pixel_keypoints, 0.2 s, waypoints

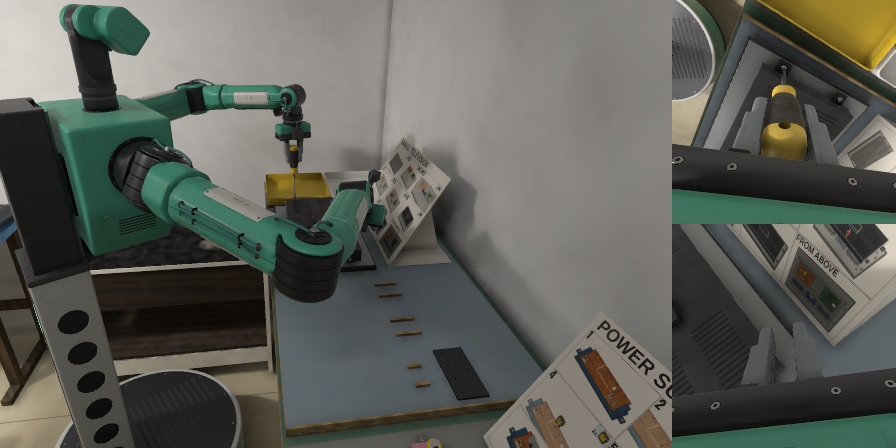R 91 4 1219, 23 33 92, 94 18 -30, 18. L -145 -223 1508, -2 89 45, 88 -20 43, 33. Base. Camera 684, 3 -89 -45

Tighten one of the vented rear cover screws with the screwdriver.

R524478500 L456350500460401495454402505 B500500500
